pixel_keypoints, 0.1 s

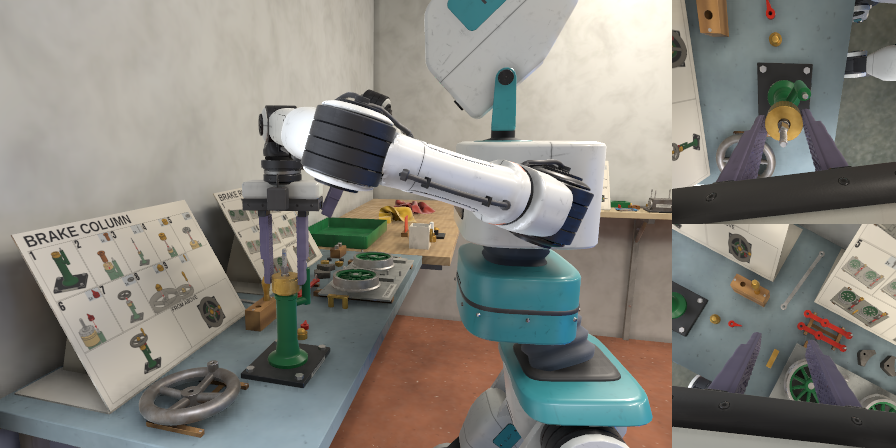R -20 -36 1090, -41 90 14, -4 -18 98, 60. L -88 91 808, 1 98 18, 99 2 -13, 47. Camera 1219, -1 -98 -18

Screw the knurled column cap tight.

R512406500 L446475499461580485436572514
